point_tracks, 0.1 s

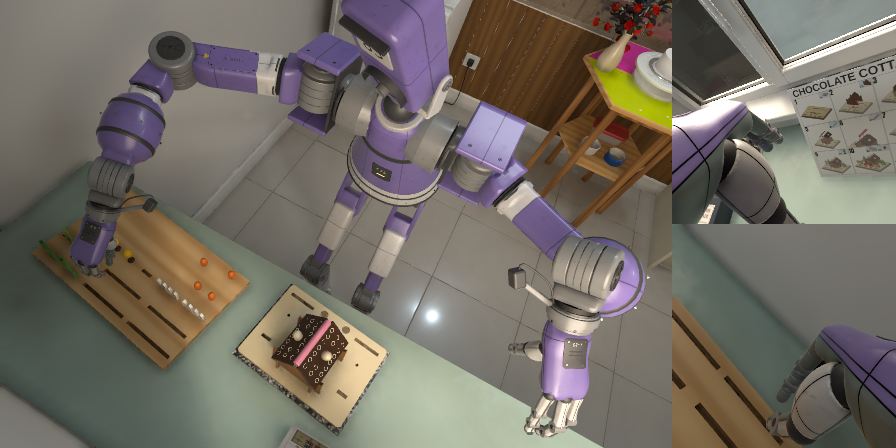R -505 94 980, -23 51 83, -34 76 -56, 5, tips 15 32 125, 16 61 126, 6 44 74, -10 40 66. L 288 249 686, -15 55 82, -3 -83 55, 96, tips 15 12 123, 21 -106 124, 4 -106 125, -13 -107 122. Base. Camera 1057, 14 -55 -82
0: (91.5, 239.5, 0.881)
1: (107.4, 261.4, 0.987)
2: (100.1, 270.8, 0.973)
3: (0.015, 0.032, 0.125)
4: (0.016, 0.061, 0.126)
5: (0.006, 0.044, 0.074)
6: (-0.010, 0.040, 0.066)
10: (568.2, 362.3, 0.588)
11: (513.8, 348.2, 0.718)
12: (533.7, 426.7, 0.654)
13: (0.015, 0.012, 0.123)
14: (0.021, -0.106, 0.124)
15: (0.004, -0.106, 0.125)
16: (-0.013, -0.107, 0.122)
base: (0.000, 0.000, 0.000)

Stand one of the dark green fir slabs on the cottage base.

0: (66.0, 231.9, 0.888)
1: (87.2, 255.2, 0.995)
2: (78.3, 263.7, 0.981)
3: (0.015, 0.033, 0.125)
4: (0.016, 0.060, 0.125)
10: (568.1, 362.1, 0.588)
11: (513.8, 348.1, 0.718)
12: (533.6, 426.6, 0.654)
